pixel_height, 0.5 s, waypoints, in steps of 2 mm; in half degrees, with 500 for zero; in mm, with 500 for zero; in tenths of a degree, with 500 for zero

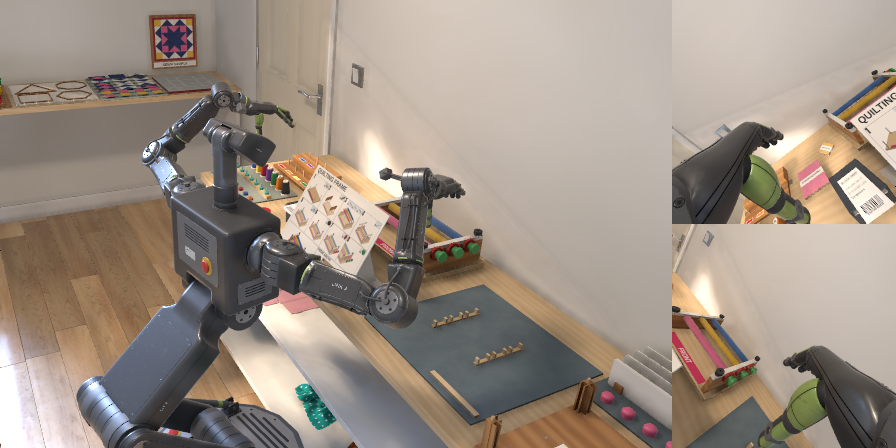R 309 720 1593, 24 91 35, 51 -42 75, 96, tips 15 -12 123, 21 102 126, 4 107 125, -12 107 121, -28 104 102. L -159 720 2133, 38 91 18, -82 42 -39, 96, tips 15 12 123, 21 -106 124, 4 -106 125, -13 -107 121, -28 -104 102. Base. Camera 1857, 3 44 90, 100 -6 0

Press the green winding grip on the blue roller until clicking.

done
